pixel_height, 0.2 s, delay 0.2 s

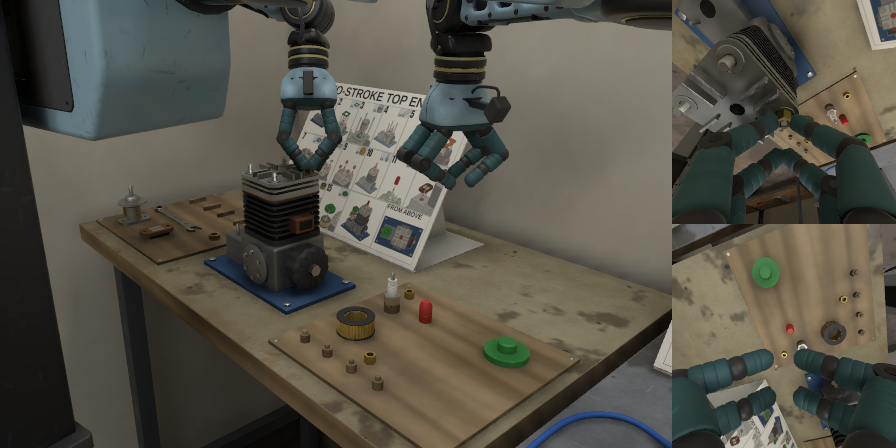R 144 217 722, 0 100 1, -93 0 -38, 14, tips 19 -15 109, 19 15 109, -19 15 109, -19 -15 109. L -40 217 863, 1 95 -31, 100 0 4, 7, tips 19 12 130, 19 -12 131, -19 -6 130, -19 4 130. Base. Camera 412, 0 34 94, 100 0 0

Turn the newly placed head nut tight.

R450189195500500500501t500500500i500500500m500500500r500500500 L299159195500620500493t500489494i500520491m500518490r500480489 B500500500
